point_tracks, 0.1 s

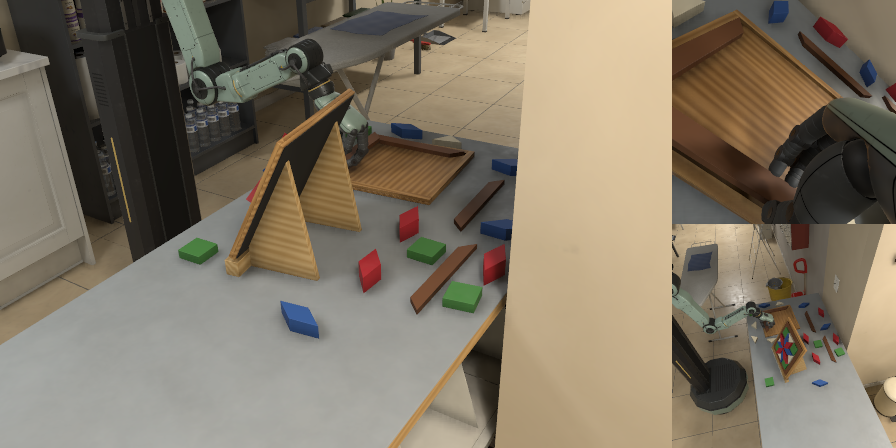R 23 -169 1738, -8 83 55, 86 33 -37, 24, tips 19 32 149, 31 75 150, 8 76 149, -14 51 68. Base. Camera 755, -5 -87 -49
0: (348.9, 110.4, 1.672)
1: (336.7, 152.3, 1.746)
2: (352.1, 157.6, 1.729)
3: (0.019, 0.032, 0.149)
4: (0.031, 0.075, 0.150)
5: (0.008, 0.076, 0.149)
6: (-0.014, 0.051, 0.068)
base: (0.000, 0.000, 0.000)

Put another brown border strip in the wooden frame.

0: (348.7, 110.7, 1.670)
1: (339.4, 153.3, 1.743)
2: (349.6, 156.8, 1.732)
3: (0.021, 0.049, 0.144)
4: (0.030, 0.067, 0.147)
5: (0.007, 0.069, 0.147)
